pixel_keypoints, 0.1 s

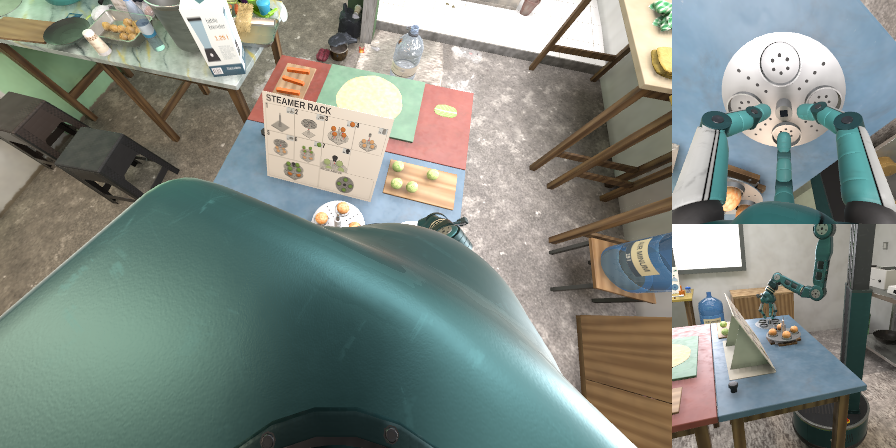R 281 60 765, 0 35 94, -22 91 -34, 37, tips 0 -27 152, 23 13 152, -23 13 153. Base. Head 37 70. Camera 793, 0 -35 -94

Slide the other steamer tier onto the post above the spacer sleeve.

R596508506583512507581539503t500500500i500500500m500500500
